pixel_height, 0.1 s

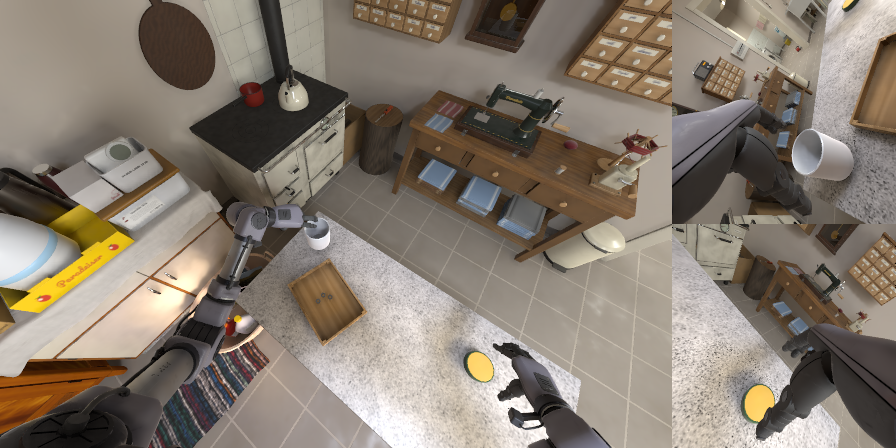R 442 715 -40, 0 100 0, 32 0 95, 96, tips 15 -12 123, 26 105 124, 5 106 125, -16 106 122, -40 102 103. L -133 703 403, 12 92 37, -99 15 -7, 96, tips 15 12 123, 26 -102 125, 5 -106 125, -11 -40 66, -27 -38 60. Base. Head 19 60. Camera 908, 0 87 50, 100 0 0

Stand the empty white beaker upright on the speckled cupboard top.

done
